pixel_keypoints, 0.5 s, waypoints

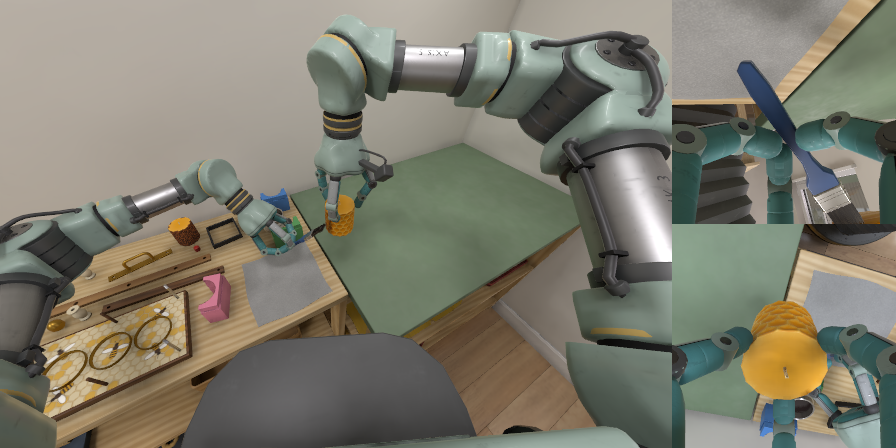R 11 -40 458, 0 70 71, -98 16 -15, 56, tips 0 -34 146, 30 18 147, -35 20 146. L -114 60 573, 64 67 37, 21 -61 76, 7, tips 0 18 133, 8 -6 131, -3 -6 132. Base. Head -4 45. Camera 549, 0 -70 -71

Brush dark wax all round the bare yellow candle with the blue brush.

R505387498512458523495481473t501515496i478489491m522489492 L410461418451511421448519430t500488493i490507491m510510490 B500500500
